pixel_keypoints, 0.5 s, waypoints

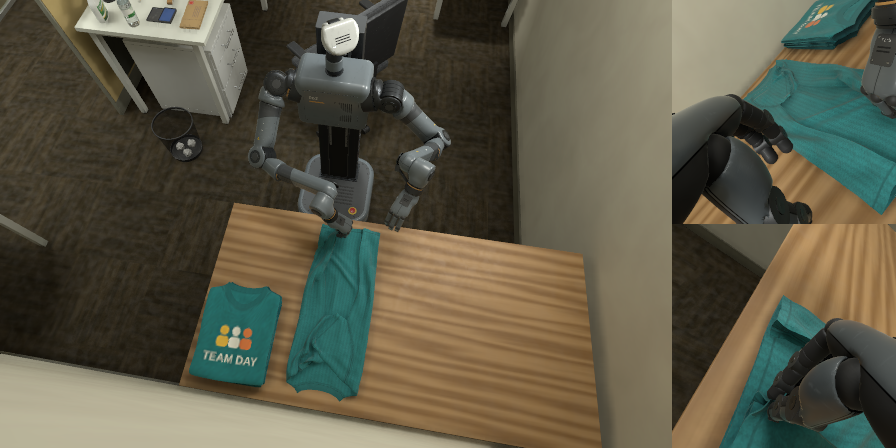R 18 21 1650, -16 36 92, 94 34 3, 0, tips 16 38 125, 24 52 125, 6 52 126, -13 47 121. L 220 -22 1501, -6 49 87, 53 -73 44, 51, tips 17 -13 123, 27 -80 124, 6 -81 124, -16 -81 121. Base. Camera 1557, 0 -41 -91

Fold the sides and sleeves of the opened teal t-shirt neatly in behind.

R503479482499497484503499483t506539480i498480490m500485492r500500500 L563464500t500501500i500500500m500500500r500500500
